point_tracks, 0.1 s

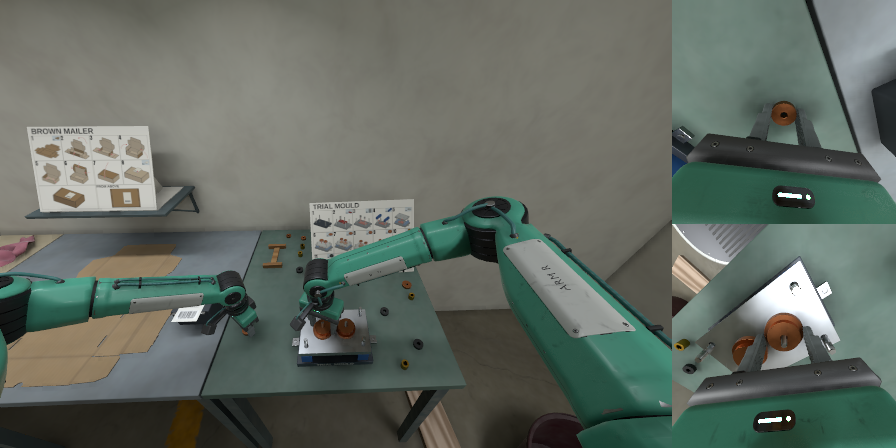R -37 295 653, 1 81 59, -93 -22 31, 55. L -289 340 728, 0 81 59, -79 -36 49, 35. Base. Camera 719, 0 -81 -59
0: (320.2, 299.4, 0.582)
1: (334.1, 328.9, 0.641)
2: (310.7, 319.8, 0.664)
10: (236.8, 305.9, 0.657)
11: (241.3, 322.7, 0.742)
12: (251.4, 332.7, 0.715)
base: (0.000, 0.000, 0.000)

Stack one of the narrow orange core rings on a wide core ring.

0: (320.1, 297.1, 0.576)
1: (334.1, 327.1, 0.635)
2: (310.6, 317.9, 0.658)
10: (236.8, 305.9, 0.657)
11: (242.2, 323.6, 0.739)
12: (250.4, 331.7, 0.717)
